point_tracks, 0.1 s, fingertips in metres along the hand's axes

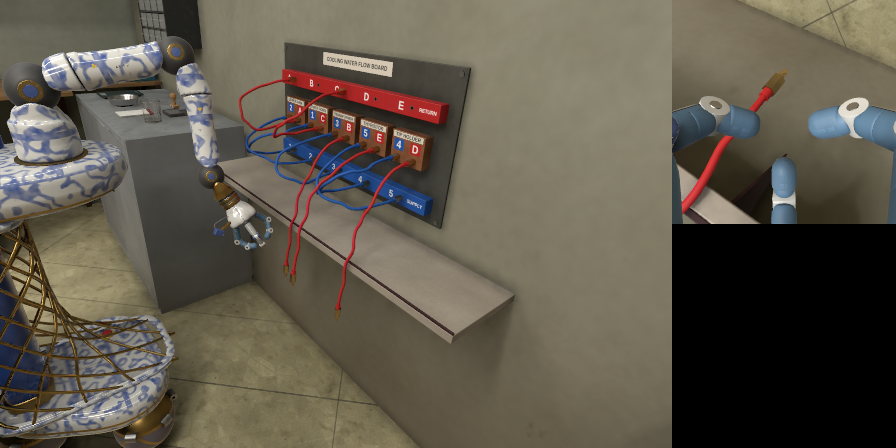R -222 61 1214, 53 79 31, -30 -17 94, 37, tips 0 -26 133, 23 13 133, -23 13 133. Base. Camera 1314, 4 -89 -46
0: (238.0, 211.6, 1.177)
1: (263.1, 245.1, 1.187)
2: (260.8, 241.1, 1.241)
3 thumb: (0.000, -0.026, 0.133)
4 index: (0.023, 0.013, 0.133)
5 middle: (-0.023, 0.013, 0.133)
base: (0.000, 0.000, 0.000)

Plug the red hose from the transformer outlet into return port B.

0: (243.2, 216.1, 1.184)
1: (267.5, 249.8, 1.194)
2: (265.0, 245.7, 1.247)
3 thumb: (0.000, -0.025, 0.132)
5 middle: (-0.022, 0.013, 0.132)
